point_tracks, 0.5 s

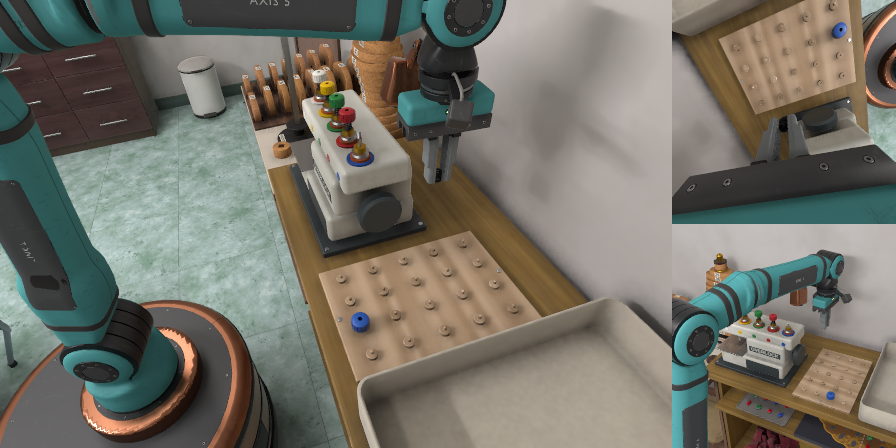R 147 -75 573, 8 74 67, -98 19 -8, 12. Camera 530, -8 -73 -67
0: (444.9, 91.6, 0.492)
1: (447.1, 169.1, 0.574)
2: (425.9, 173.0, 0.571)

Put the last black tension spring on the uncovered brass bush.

0: (365.8, 34.1, 0.508)
1: (374.7, 118.1, 0.590)
2: (361.5, 120.3, 0.588)
